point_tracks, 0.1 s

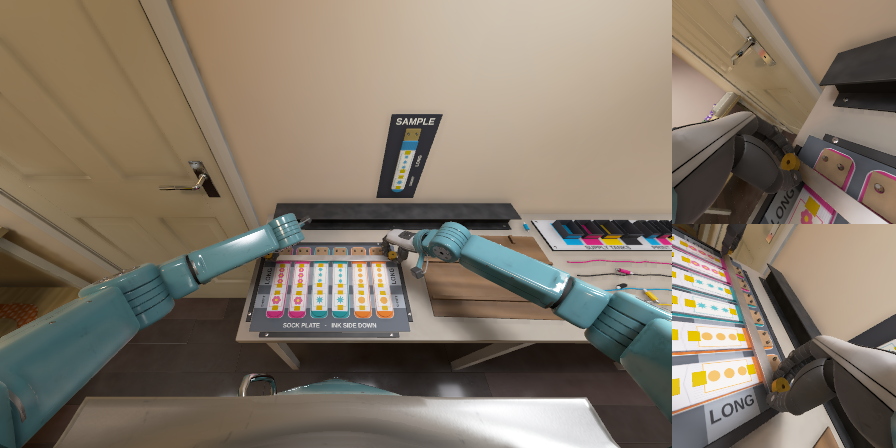R 173 98 692, -2 61 79, -58 -65 49, 21, tips 16 29 125, 24 64 126, 6 66 126. L -209 94 692, -4 63 78, 91 34 -24, 23, tips 15 -27 125, 24 -66 126, 6 -65 126. Base. Head 0 50. Camera 628, 0 -64 -77
0: (400.8, 232.2, 0.597)
1: (395.9, 259.5, 0.682)
2: (386.6, 250.1, 0.702)
3: (0.016, 0.029, 0.125)
4: (0.024, 0.064, 0.126)
5: (0.006, 0.066, 0.126)
10: (258.5, 230.0, 0.598)
11: (273.4, 256.1, 0.687)
12: (261.6, 250.9, 0.697)
13: (0.015, -0.027, 0.125)
14: (0.024, -0.066, 0.126)
15: (0.006, -0.065, 0.126)
base: (0.000, 0.000, 0.000)
head: (0.001, 0.872)

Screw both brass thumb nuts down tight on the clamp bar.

0: (402.1, 230.8, 0.598)
1: (395.0, 256.1, 0.687)
2: (388.1, 251.2, 0.697)
3: (0.016, 0.038, 0.123)
4: (0.023, 0.060, 0.124)
5: (0.006, 0.062, 0.124)
10: (259.5, 229.7, 0.600)
11: (271.6, 254.5, 0.691)
12: (263.7, 252.8, 0.693)
13: (0.015, -0.035, 0.122)
14: (0.023, -0.063, 0.124)
15: (0.006, -0.062, 0.124)
head: (0.000, 0.871)
